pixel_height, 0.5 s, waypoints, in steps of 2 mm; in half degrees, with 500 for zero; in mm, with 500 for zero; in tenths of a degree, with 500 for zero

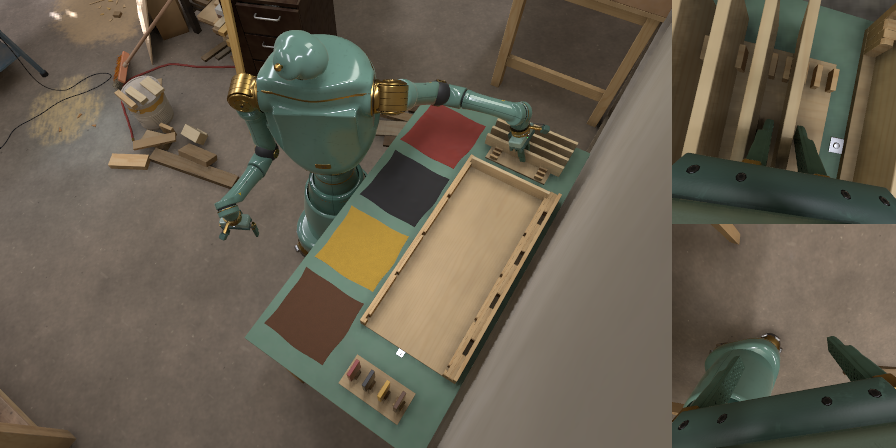R -535 1675 837, 0 100 0, -99 0 12, 110. L 574 1560 1057, 30 93 -22, -57 -1 -82, 28. Base. Camera 2396, -8 89 45, 100 9 0

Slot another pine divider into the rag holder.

R241232361 L524154419500500500472 B500500500
